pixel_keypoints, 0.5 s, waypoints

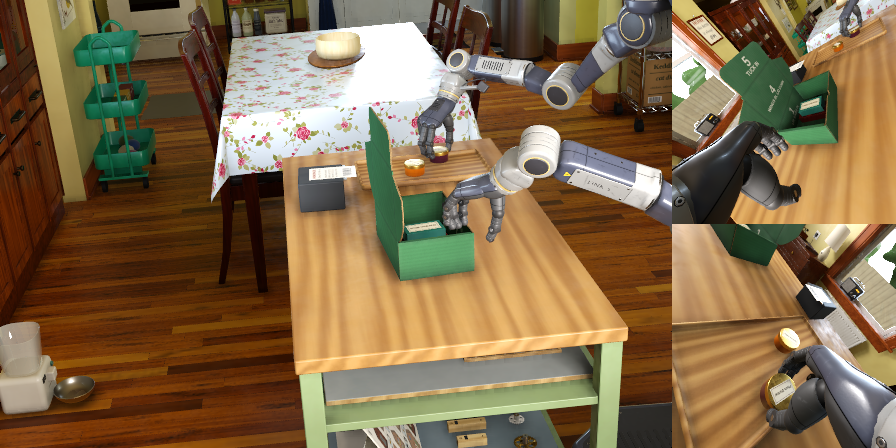R 275 -197 2451, 8 91 40, -77 31 -55, 51, tips 15 12 125, 23 78 126, 7 78 126, -10 40 66, -22 39 60. L 261 6 1703, -4 86 52, 69 40 -61, 52, tips 15 -13 125, 21 -80 125, 4 -80 125, -13 -81 122, -28 -82 109. Base. Camera 866, -7 -91 -40

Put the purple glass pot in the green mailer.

R599308494607369492593377496t501513499i500492499m500493499r500500495l502500496 L646419500654516499622491501t500500500i500500500m500500500r500500500l500500500 B500500500
